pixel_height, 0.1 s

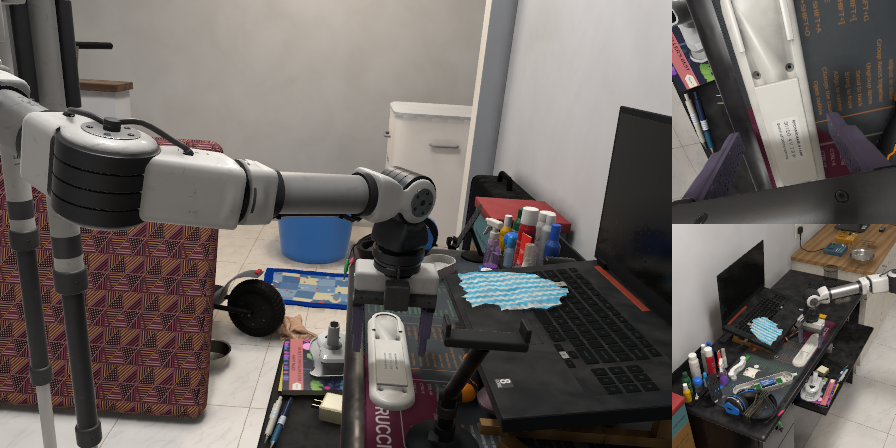R 100 404 711, 0 100 4, 100 0 -4, 81. Camera 438, 2 31 95, 100 -6 0

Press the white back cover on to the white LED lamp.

R388351018500500500500
